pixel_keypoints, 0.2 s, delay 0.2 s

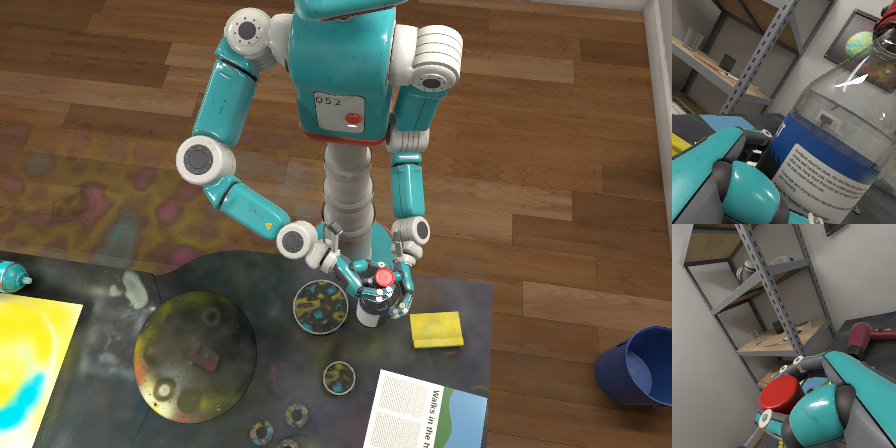R 86 89 814, 98 -3 19, 11 90 -42, 22, tips 10 14 82, 14 46 82, 3 47 82, -7 29 39, -14 26 36. L 88 148 941, -79 58 -23, -62 -69 38, 57, tips 11 9 81, 13 -58 83, 3 -58 83, -8 -58 81, -18 -55 72. Camera 1022, -3 -40 -91

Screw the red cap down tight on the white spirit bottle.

R482542523553569492548592500t505538476i499480492m500479490r500500500l500500499 L592559500534597497556633503t499463499i500523496m500514497r500507499l500502500
